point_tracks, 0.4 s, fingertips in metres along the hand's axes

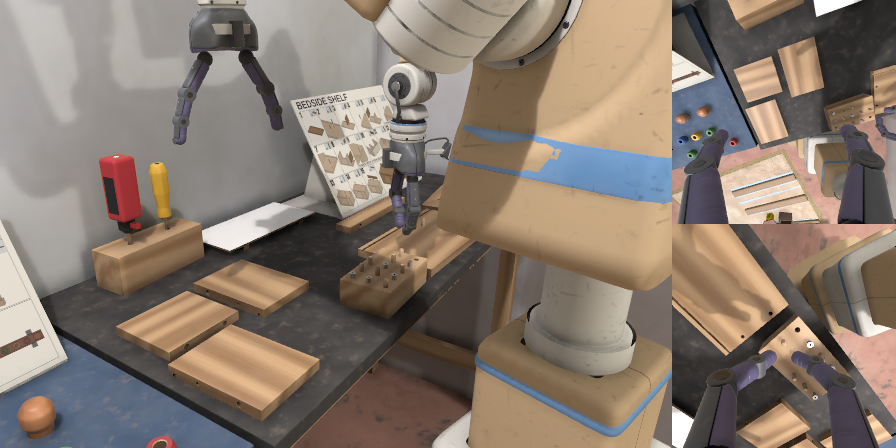R 117 -1 908, 0 93 36, 23 35 -91, 16, tips 0 -17 146, 0 16 147. L -142 -131 704, 0 94 35, 76 -23 61, 126, tips 0 75 146, 0 -74 147. Base. Camera 430, 0 -93 -36
0: (405.7, 154.6, 0.866)
1: (398.9, 218.7, 0.925)
2: (406.2, 225.9, 0.892)
3 thumb: (0.000, -0.017, 0.146)
4 index: (0.000, 0.016, 0.147)
10: (223.3, 31.0, 0.662)
11: (274.8, 119.8, 0.749)
12: (179.1, 132.5, 0.660)
13 thumb: (0.000, 0.075, 0.146)
14 index: (0.000, -0.074, 0.147)
base: (0.000, 0.000, 0.000)

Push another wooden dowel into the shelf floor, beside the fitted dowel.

0: (404.4, 161.8, 0.870)
1: (397.7, 225.1, 0.930)
2: (405.0, 232.6, 0.896)
10: (223.5, 31.0, 0.662)
11: (274.9, 119.8, 0.749)
12: (179.2, 132.4, 0.660)
